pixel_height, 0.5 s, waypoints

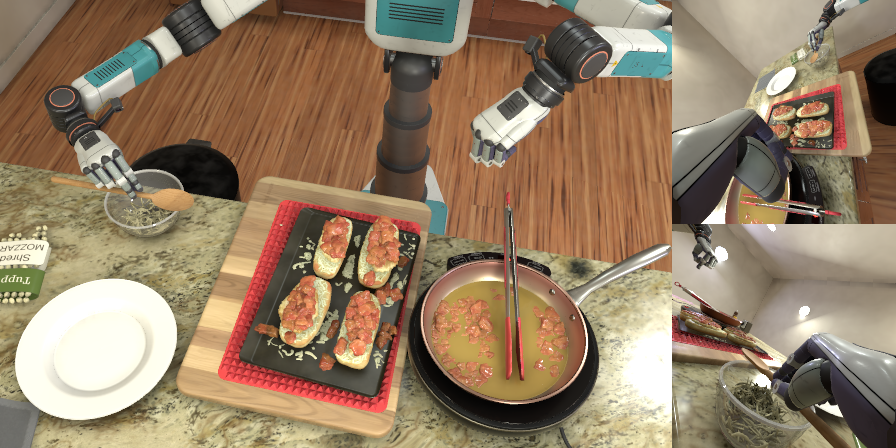R -384 966 874, 52 73 -44, 32 -65 -69, 0, tips 20 43 121, 23 54 121, 6 56 124, -8 29 64, -17 31 56. L 250 794 786, 0 100 -1, 92 0 39, 0, tips 22 -45 80, 18 -50 119, 6 -37 87, -9 -31 78, -20 -32 71. Camera 1053, 0 78 63, 100 0 0

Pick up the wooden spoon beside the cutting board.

R134189084499500500500t496497499i500507502m500503498r499500506l500500509 L486157259t500499500i500500500m500500500r500499500l500500500
